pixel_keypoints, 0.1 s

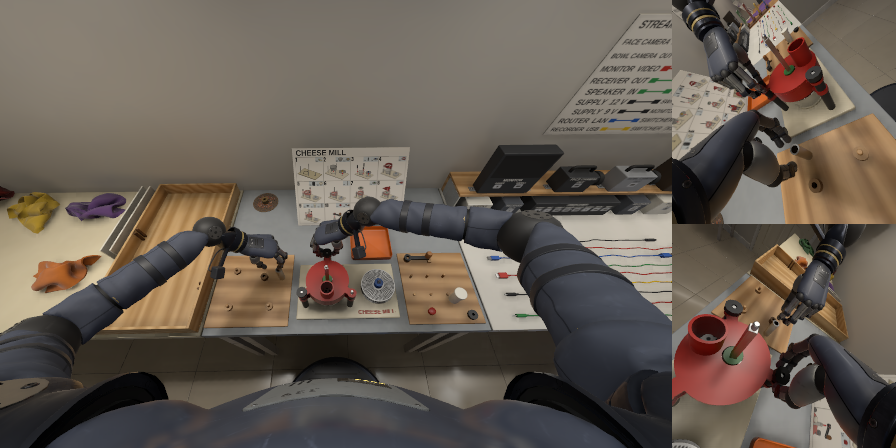R -26 89 721, 0 58 81, -100 -6 4, 22, tips 14 29 124, 24 65 125, 6 66 125, -10 40 61, -21 39 55. L -202 128 725, 0 58 81, -98 15 -11, 29, tips 15 -24 124, 24 -69 125, 7 -69 125, -10 -40 66, -21 -39 60. Base. Head 0 54. Camera 1626, 0 -58 -81

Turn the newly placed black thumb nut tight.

R489509500494544497487539503t502511498i499494498m500493497r500501497l500500498 L425531500426562499445558501t500500500i500500500m500500500r500500501l501500500 B500500500
